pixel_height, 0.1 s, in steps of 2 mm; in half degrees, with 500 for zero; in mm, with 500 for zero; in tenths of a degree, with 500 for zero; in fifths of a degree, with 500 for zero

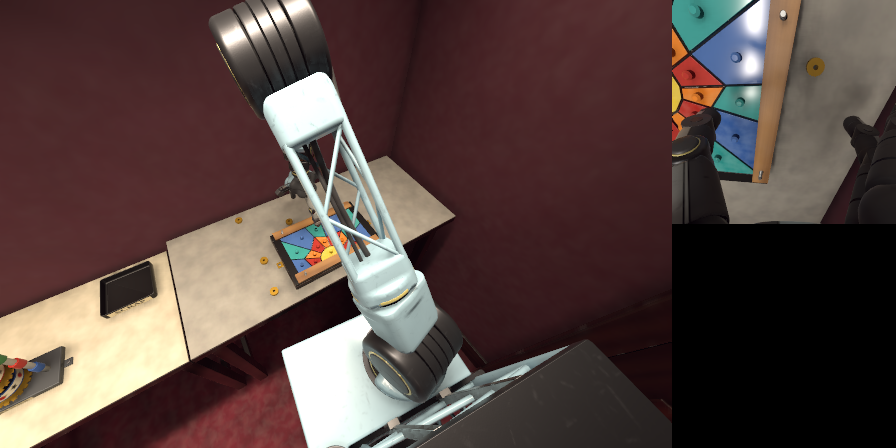R -124 742 667, -3 100 2, -61 -3 79, 148, tips 0 -88 177, 30 121 160, 0 83 179, -30 124 157. Base. Head -24 52. Camera 1705, 0 79 62, 100 0 0

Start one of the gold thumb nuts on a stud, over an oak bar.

R298206482500457499483t500509499i500504496m500490499r500500500 B500500500
